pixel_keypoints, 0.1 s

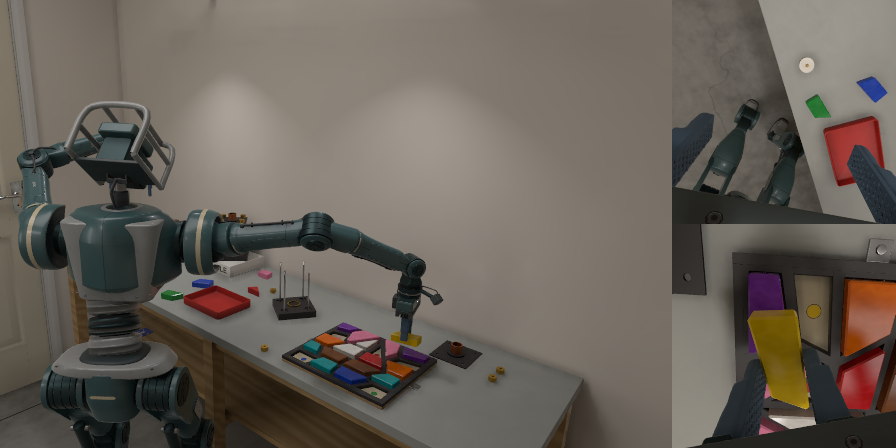R 203 319 1456, -5 96 26, -38 22 -90, 31. L -725 -108 1777, -3 97 26, 93 -6 36, 110. Base. Camera 764, 4 -96 -26

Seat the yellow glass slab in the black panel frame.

R572625483570680473568685492 L294403500
